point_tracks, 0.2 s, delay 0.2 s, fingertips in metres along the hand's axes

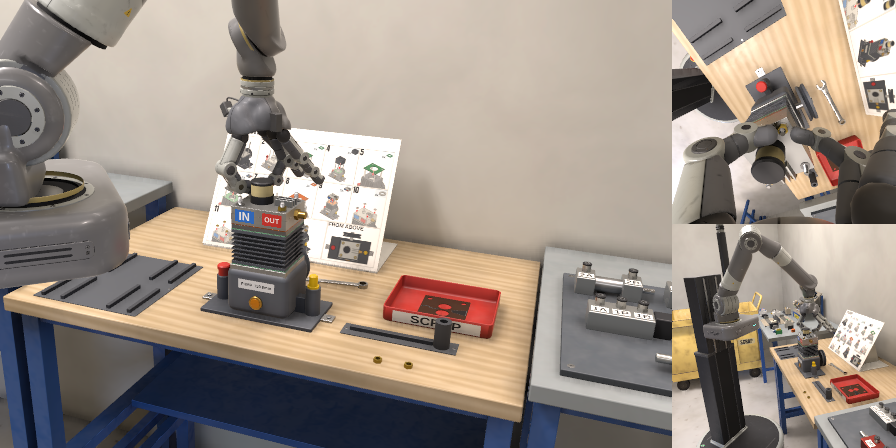R -146 -63 1250, -4 94 33, 75 -19 64, 15, tips 0 -20 158, 30 124 157, 0 18 160, -30 124 157. Base. Camera 1354, 4 -94 -33
0: (256.2, 124.8, 1.211)
1: (248.0, 190.6, 1.239)
2: (263.4, 187.7, 1.261)
3 thumb: (0.000, -0.020, 0.158)
4 index: (0.030, 0.124, 0.157)
5 middle: (0.000, 0.018, 0.160)
6 ring: (-0.030, 0.124, 0.157)
base: (0.000, 0.000, 0.000)

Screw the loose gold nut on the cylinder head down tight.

0: (256.1, 124.7, 1.211)
1: (250.1, 190.2, 1.242)
2: (261.2, 188.1, 1.258)
3 thumb: (0.000, -0.019, 0.158)
4 index: (0.030, 0.124, 0.158)
5 middle: (0.000, 0.010, 0.160)
6 ring: (-0.030, 0.125, 0.157)
